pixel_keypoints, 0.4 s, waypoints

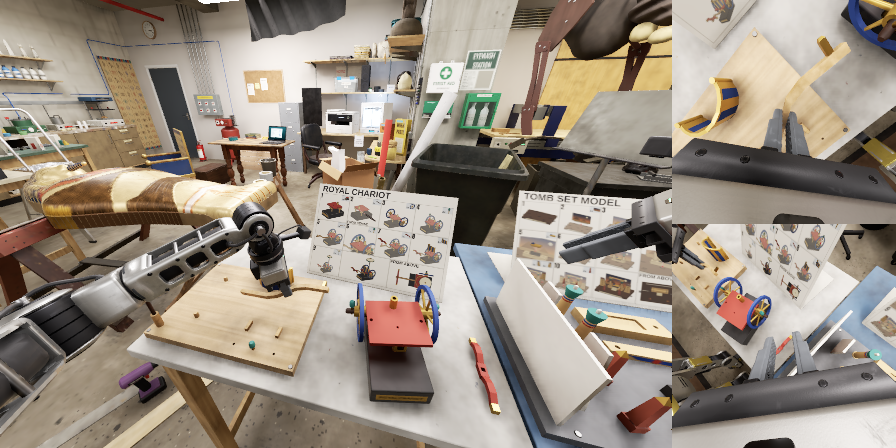R 369 41 346, -40 46 79, 75 -32 57, 24. L -119 158 541, 16 78 61, 32 54 -78, 7. Base. Camera 490, 0 -87 -49

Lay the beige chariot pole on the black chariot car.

R862480500 L443540331481581386479570375 B500500500
